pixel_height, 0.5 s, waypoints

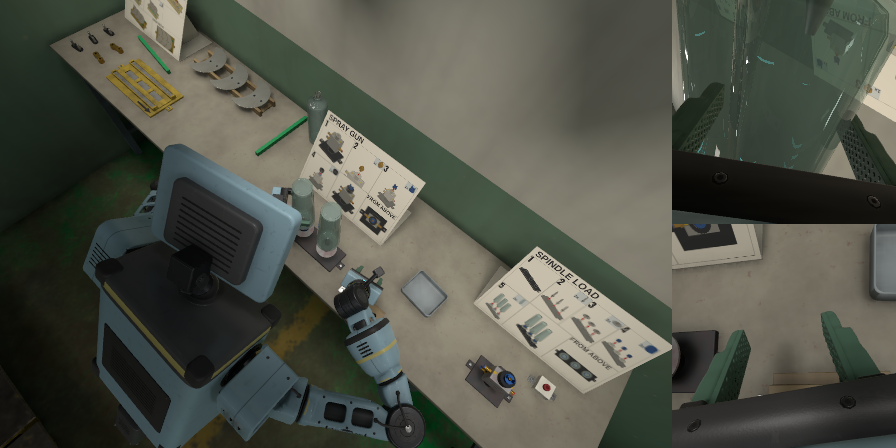R 184 1067 339, 38 72 58, 83 1 -55, 60. L -16 995 532, 100 0 -9, 9 1 100, 94. Base. Camera 1190, 6 90 44, 100 -7 0

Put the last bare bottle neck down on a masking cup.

R369275124 L281203195488502505500
